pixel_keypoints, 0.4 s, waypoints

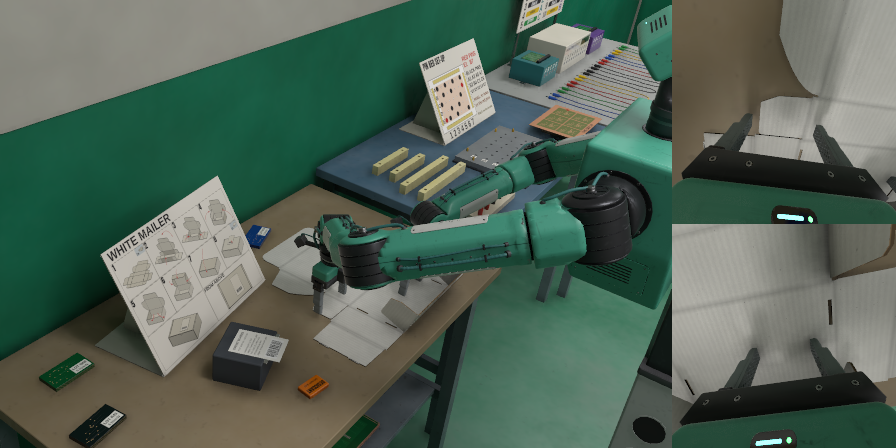R 197 157 1959, -16 82 56, 57 -39 73, 75. L -13 185 1849, -6 83 55, 59 -42 69, 90. Base. Camera 1152, 9 -85 -52

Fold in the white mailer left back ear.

R583536502564601502582577502 L496552501506593501479626501 B500500500
